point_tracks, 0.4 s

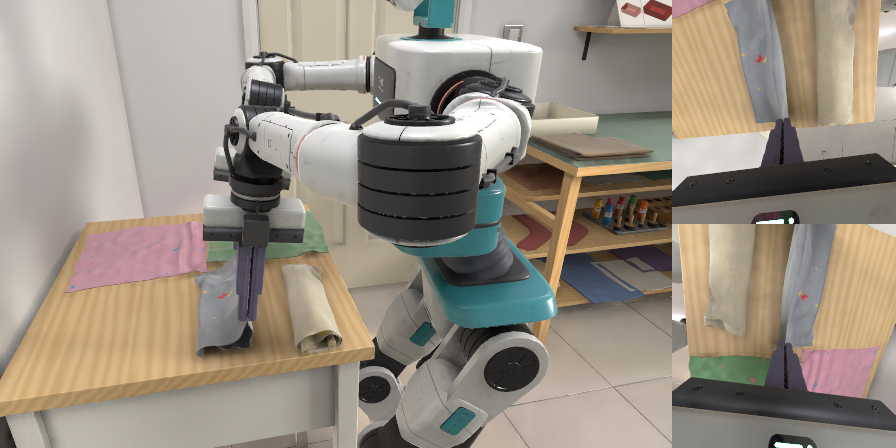R -174 33 899, -22 91 35, -95 -11 -29, 2. L -127 122 702, -13 91 38, 97 3 26, 2. Base. Camera 1270, 0 -91 -41
0: (250.1, 179.2, 0.857)
1: (246.1, 241.5, 0.903)
2: (233.9, 240.2, 0.896)
10: (251.9, 232.6, 0.656)
11: (254.1, 308.5, 0.705)
12: (238.3, 308.7, 0.699)
base: (0.000, 0.000, 0.000)

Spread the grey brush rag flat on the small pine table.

0: (271.2, 193.7, 0.877)
1: (262.3, 253.6, 0.921)
2: (251.8, 252.1, 0.915)
10: (275.0, 248.3, 0.676)
11: (274.0, 321.4, 0.724)
12: (260.4, 321.5, 0.718)
